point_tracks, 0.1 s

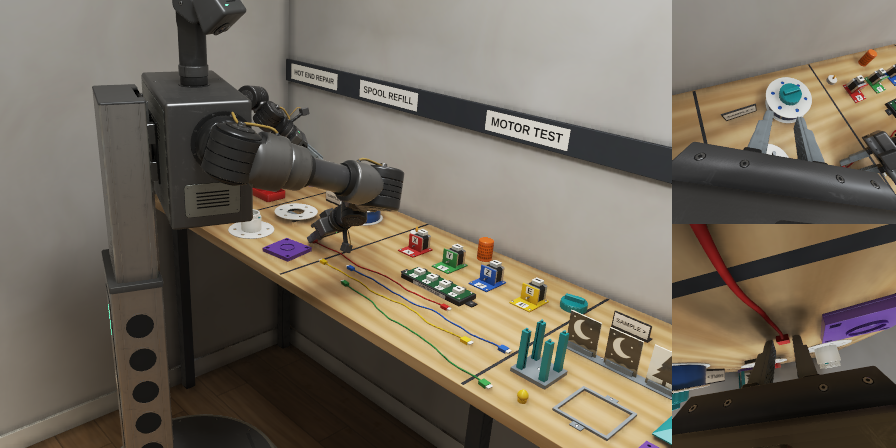R -60 39 1988, -53 38 76, -74 23 -63, 25. L -53 -205 2123, 73 59 34, 12 38 -92, 30. Base. Camera 1615, 3 -92 -38
0: (336.1, 220.8, 1.896)
1: (320.5, 234.5, 2.002)
2: (308.9, 238.1, 1.973)
10: (289.4, 134.0, 2.082)
11: (319.0, 160.4, 2.100)
12: (317.4, 155.7, 2.146)
base: (0.000, 0.000, 0.000)

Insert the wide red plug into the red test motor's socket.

0: (336.0, 222.1, 1.898)
1: (320.4, 235.8, 2.003)
2: (308.8, 239.4, 1.975)
10: (289.5, 134.0, 2.082)
11: (319.1, 160.4, 2.100)
12: (317.5, 155.7, 2.146)
